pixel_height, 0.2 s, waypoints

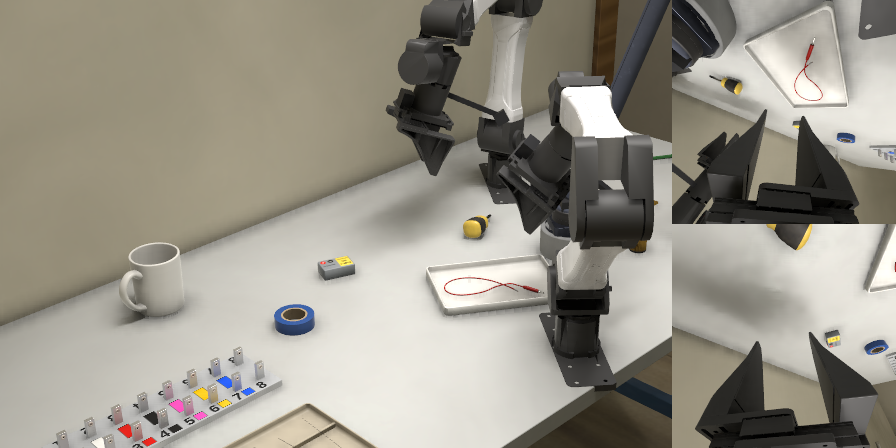R 133 724 1721, -34 94 -5, 16 1 -99, 58. L 278 731 1490, -42 81 41, -51 16 -84, 40. Camera 858, -2 44 90, 100 4 0

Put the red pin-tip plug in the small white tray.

R430161135 L536220131497500500500
